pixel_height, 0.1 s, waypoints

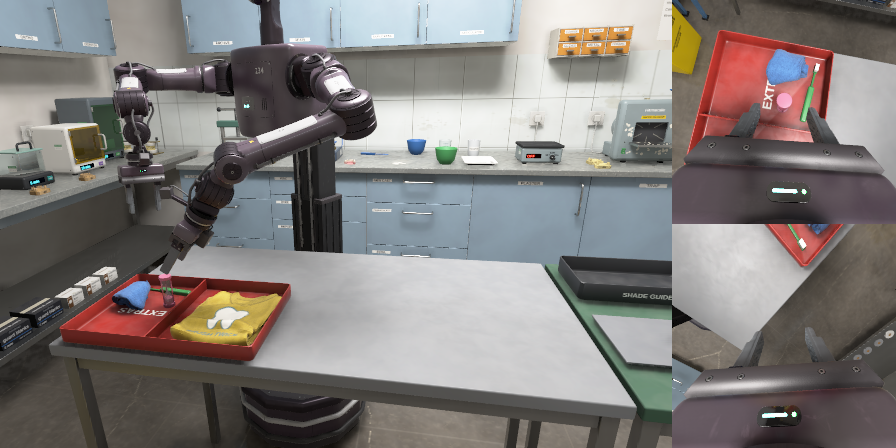R -550 323 1143, -2 100 -8, -79 -6 -61, 60. L -388 386 901, -57 82 5, 9 0 100, 67. Base. Camera 509, -1 32 95, 100 2 0

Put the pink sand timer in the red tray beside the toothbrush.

R144207186 L175256134500500501503 B500500500
